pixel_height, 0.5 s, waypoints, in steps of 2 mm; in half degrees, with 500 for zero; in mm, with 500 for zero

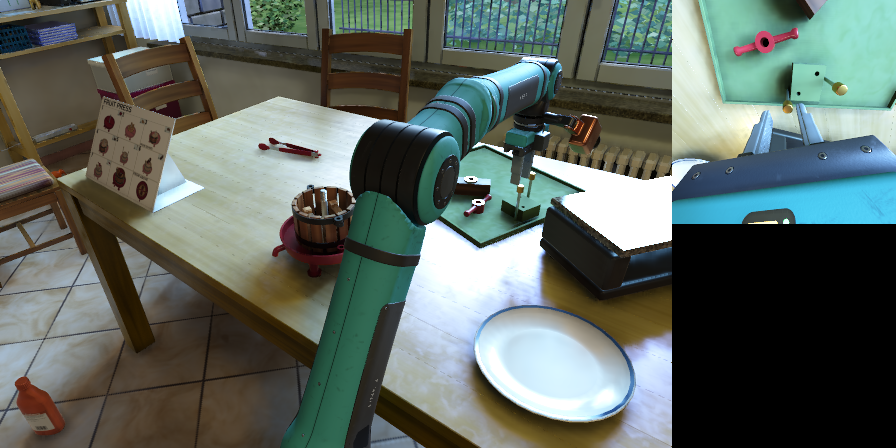R 402 519 986, 0 100 -1, 72 0 69, 34. Camera 1431, -3 54 84, 100 6 0

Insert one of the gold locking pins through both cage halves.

R520185441501500500500
